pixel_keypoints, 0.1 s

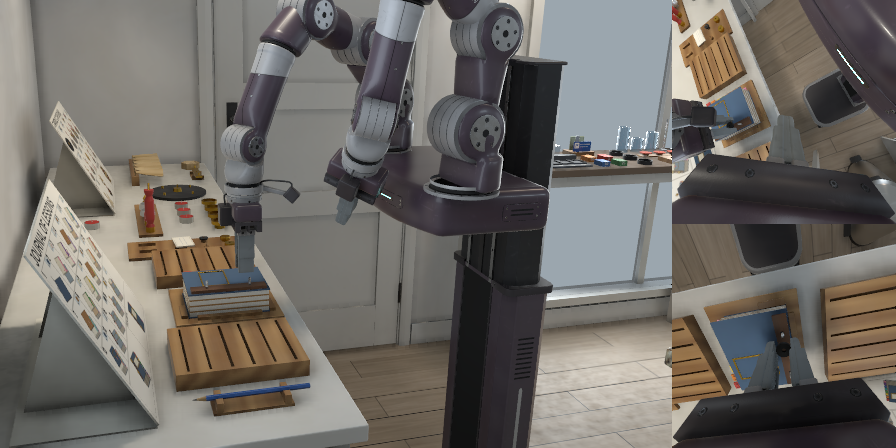R -170 73 1347, -3 96 28, 29 28 -92, 20. L 15 -17 1301, -21 67 71, 88 44 -16, 0. Base. Camera 1426, 3 -96 -28

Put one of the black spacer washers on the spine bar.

R408465501408555497410562505 L522412500513489500501480500 B500500500
